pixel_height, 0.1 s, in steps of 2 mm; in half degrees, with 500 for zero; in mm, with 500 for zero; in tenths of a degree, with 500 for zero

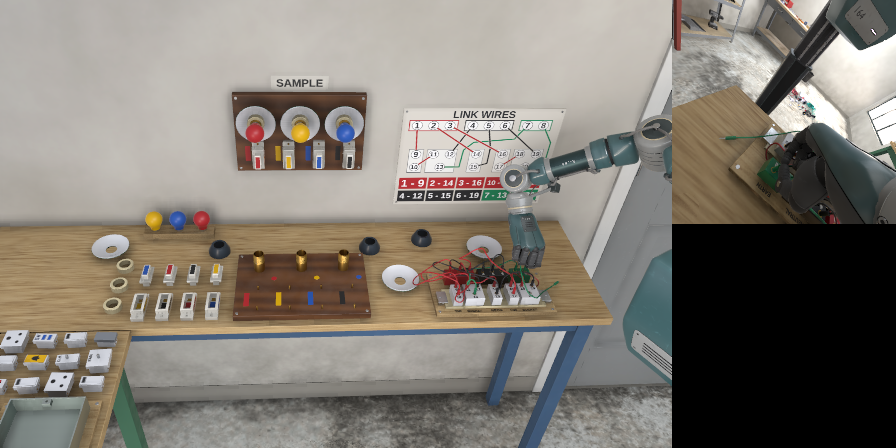R 515 1001 1103, 1 100 -5, 23 -5 -97, 0, tips 17 41 107, 19 53 108, 6 43 74, -10 40 66, -21 40 59. Base. Camera 1916, 2 63 78, 100 -3 0

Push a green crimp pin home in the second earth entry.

R523267452500500500501t503515489i504484489m500500498r500500498l500500498 B500500500
